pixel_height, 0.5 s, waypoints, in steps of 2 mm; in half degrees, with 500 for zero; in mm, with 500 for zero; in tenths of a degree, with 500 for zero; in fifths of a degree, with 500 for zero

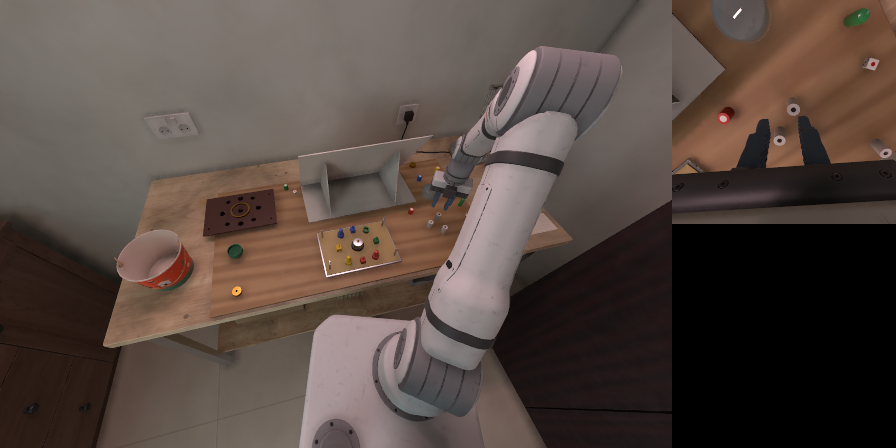R 357 638 544, 0 100 -1, 94 0 -35, 30. Base. Head 5 54. Camera 1543, 0 81 59, 100 0 0

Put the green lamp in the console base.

R467192450501519499500 B500500500 E500500
